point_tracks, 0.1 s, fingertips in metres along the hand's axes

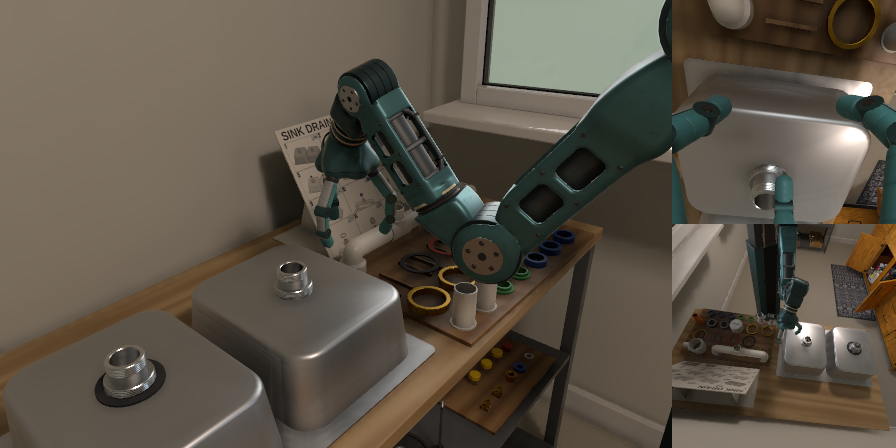R 21 2 864, 3 91 42, 42 37 -83, 98, tips 0 -58 152, 50 29 153, -50 29 153. Base. Camera 553, -4 -90 -43
0: (346.0, 153.7, 0.813)
1: (332.8, 211.3, 0.913)
2: (364.4, 238.2, 0.815)
3 thumb: (0.000, -0.058, 0.152)
4 index: (0.050, 0.029, 0.153)
5 middle: (-0.050, 0.029, 0.153)
base: (0.000, 0.000, 0.000)

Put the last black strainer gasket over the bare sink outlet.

0: (367.5, 150.2, 0.849)
1: (354.7, 205.3, 0.950)
2: (384.2, 231.4, 0.850)
4 index: (0.049, 0.028, 0.153)
5 middle: (-0.049, 0.028, 0.153)
